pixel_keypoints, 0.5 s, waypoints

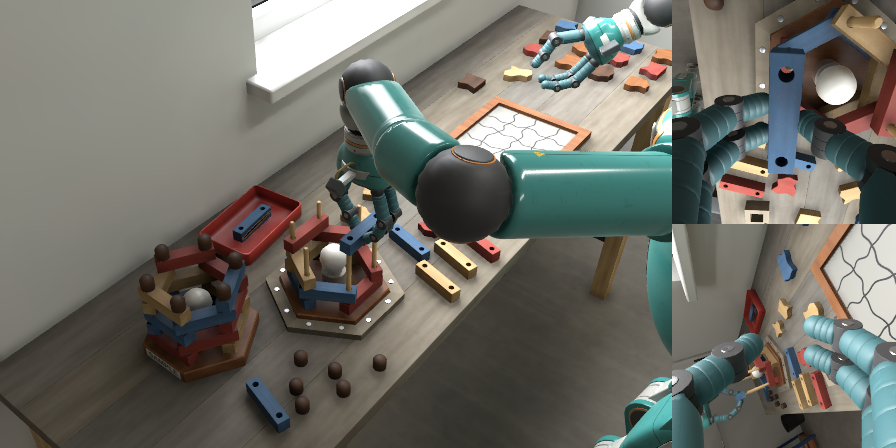R 389 -286 1458, -85 44 28, 51 62 59, 28, tips 0 -23 146, 12 22 147, -12 22 147. L 41 4 1155, 0 77 64, -78 -40 48, 14, tips 0 16 144, 12 -15 146, -12 -15 146. Base. Camera 924, 0 -76 -65

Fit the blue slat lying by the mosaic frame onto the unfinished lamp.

R765223500t500500500i500500500m500500500 L527409510521504506531512511t500478489i500518492m500518492
